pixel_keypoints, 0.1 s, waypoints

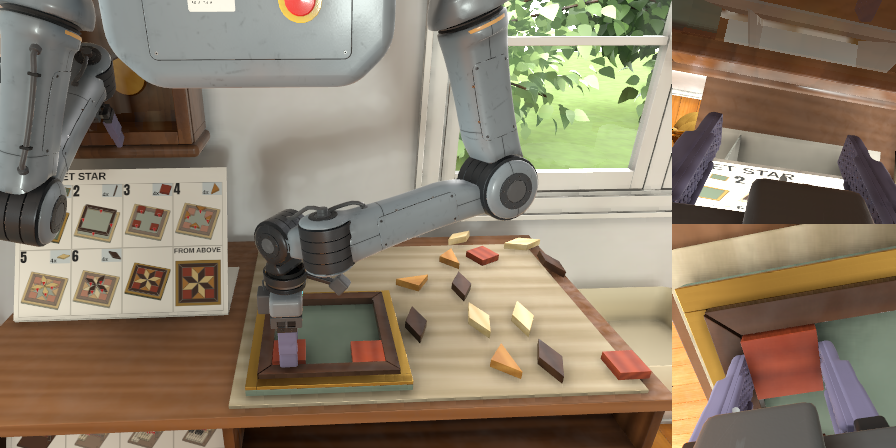R -79 208 838, 0 91 42, -6 -42 90, 54. L -496 -173 1012, -2 51 86, 100 -2 4, 94. Base. Camera 595, 0 -91 -42

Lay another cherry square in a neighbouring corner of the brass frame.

R449592498451702502452664494 L233307500286371500229373500 B499500500
